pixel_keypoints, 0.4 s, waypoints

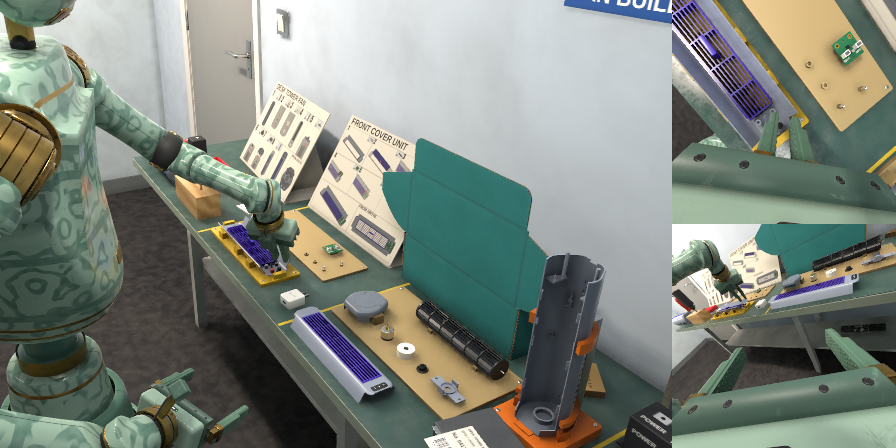R -206 286 1078, 47 -14 87, 83 42 -37, 110. L -133 76 1546, 12 65 75, 94 16 -29, 16. Base. Camera 814, 2 -90 -44

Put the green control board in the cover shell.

R327797500 L446479518466532512454526517 B500500500
